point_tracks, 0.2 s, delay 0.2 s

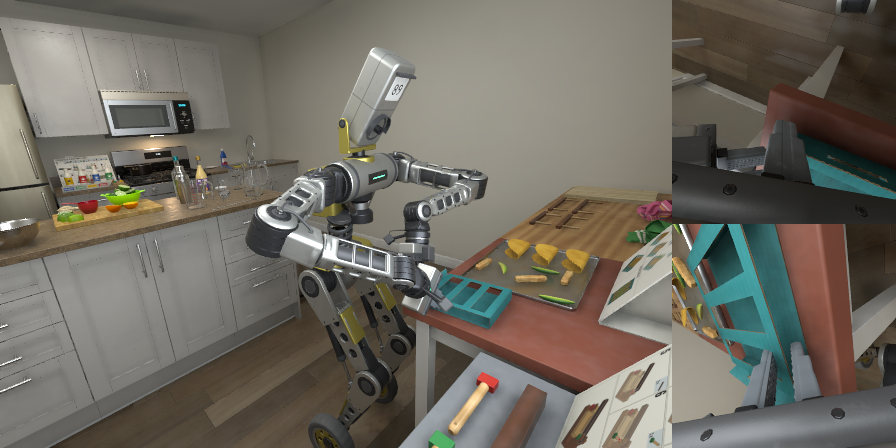R 265 200 816, 60 46 66, -44 87 -20, 16. L 219 174 853, -4 100 -9, 72 9 69, 0. Base. Camera 468, -6 -95 -29
0: (417.1, 284.9, 0.736)
1: (439.3, 293.6, 0.819)
2: (434.1, 306.3, 0.812)
10: (416.1, 242.9, 0.864)
11: (417.5, 286.9, 0.860)
12: (413.5, 287.3, 0.846)
base: (0.000, 0.000, 0.000)

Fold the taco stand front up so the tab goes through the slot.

0: (416.7, 286.3, 0.738)
1: (438.8, 294.7, 0.822)
2: (433.3, 307.8, 0.814)
10: (419.9, 243.7, 0.856)
11: (421.3, 288.1, 0.852)
12: (417.4, 288.5, 0.838)
